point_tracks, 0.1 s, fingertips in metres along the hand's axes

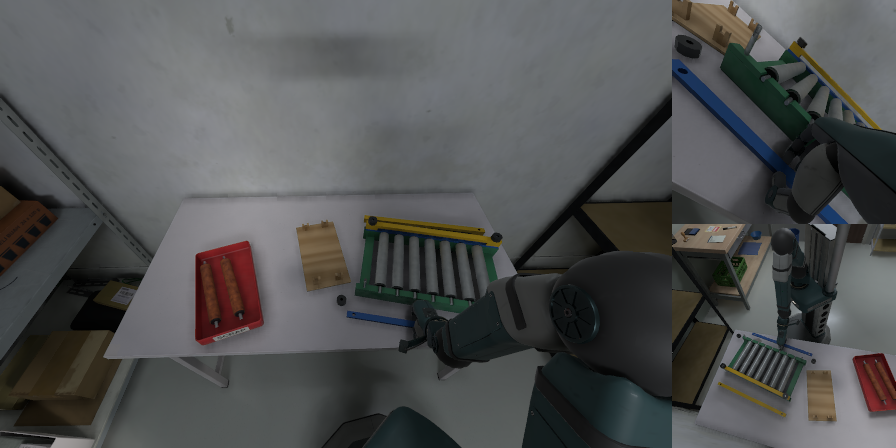R 222 286 739, -2 66 75, 11 -75 65, 5, tips 18 32 107, 18 60 108, 6 44 66. Base. Head 48 49. Camera 742, 0 -66 -75
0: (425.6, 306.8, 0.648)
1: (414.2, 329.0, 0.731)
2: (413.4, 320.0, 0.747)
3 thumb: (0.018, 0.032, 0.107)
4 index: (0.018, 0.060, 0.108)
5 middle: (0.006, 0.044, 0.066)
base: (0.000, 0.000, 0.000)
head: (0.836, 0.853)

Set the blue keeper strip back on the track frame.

0: (426.8, 304.8, 0.639)
1: (415.0, 326.5, 0.724)
2: (414.4, 319.3, 0.737)
3 thumb: (0.019, 0.048, 0.097)
4 index: (0.022, 0.043, 0.098)
5 middle: (0.006, 0.044, 0.064)
